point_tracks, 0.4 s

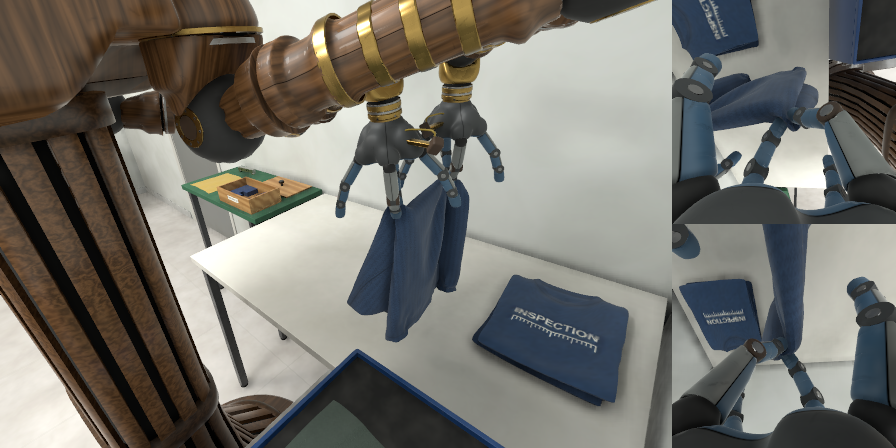R 264 -103 781, 9 86 50, 2 -51 86, 0, tips 0 -5 179, 115 0 177, -7 14 178, -115 0 177. L 121 -36 677, 19 84 51, -15 53 -83, 1, tips 0 20 178, 115 0 177, 4 -1 175, -115 0 177. Base. Camera 694, -8 -88 -47
0: (452.4, 127.7, 0.721)
1: (448.9, 180.7, 0.772)
2: (446.5, 177.4, 0.790)
3: (0.000, -0.005, 0.179)
4: (0.115, 0.000, 0.177)
5: (-0.007, 0.014, 0.178)
6: (-0.115, 0.000, 0.177)
10: (388.1, 148.8, 0.616)
11: (394.7, 207.6, 0.668)
12: (394.7, 202.6, 0.686)
13: (0.000, 0.020, 0.178)
14: (0.115, 0.000, 0.177)
15: (0.004, -0.001, 0.175)
16: (-0.115, 0.000, 0.177)
base: (0.000, 0.000, 0.000)

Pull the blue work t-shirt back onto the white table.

0: (441.5, 131.9, 0.735)
1: (438.9, 183.8, 0.786)
2: (436.2, 180.6, 0.803)
3: (0.000, 0.018, 0.162)
4: (0.116, 0.000, 0.176)
5: (0.000, -0.019, 0.155)
10: (382.8, 154.8, 0.622)
11: (389.2, 212.9, 0.673)
12: (388.7, 208.1, 0.690)
13: (0.000, 0.009, 0.172)
14: (0.113, 0.000, 0.178)
15: (0.000, 0.011, 0.167)
16: (-0.113, 0.000, 0.178)
